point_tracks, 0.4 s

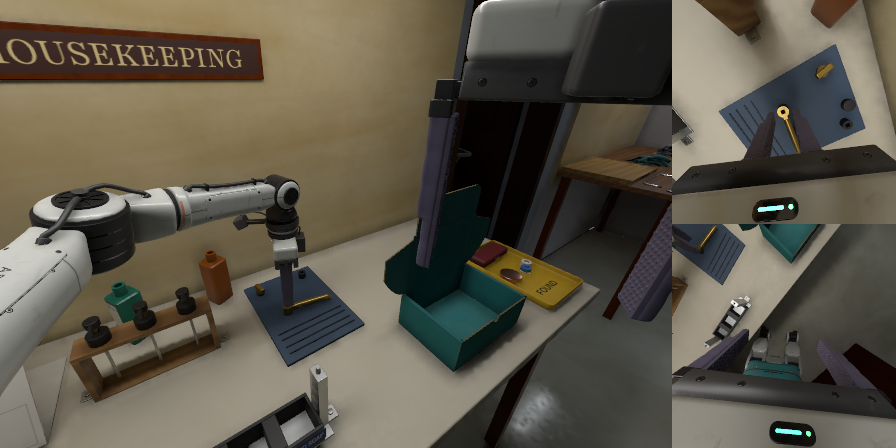R 141 35 217, 0 89 45, 90 19 -38, 128. L -116 168 680, -2 89 45, -24 -44 87, 34. Base. Camera 522, 0 -89 -45
0: (581.7, 96.1, 0.163)
1: (420.9, 246.4, 0.245)
2: (648.5, 297.0, 0.189)
10: (283.5, 250.5, 0.627)
11: (285.5, 286.2, 0.704)
12: (287.5, 300.9, 0.657)
base: (0.000, 0.000, 0.000)

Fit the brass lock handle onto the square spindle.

0: (581.6, 96.1, 0.163)
1: (420.8, 246.4, 0.245)
2: (648.4, 297.0, 0.189)
10: (283.4, 258.9, 0.634)
11: (285.4, 293.4, 0.710)
12: (287.4, 308.4, 0.664)
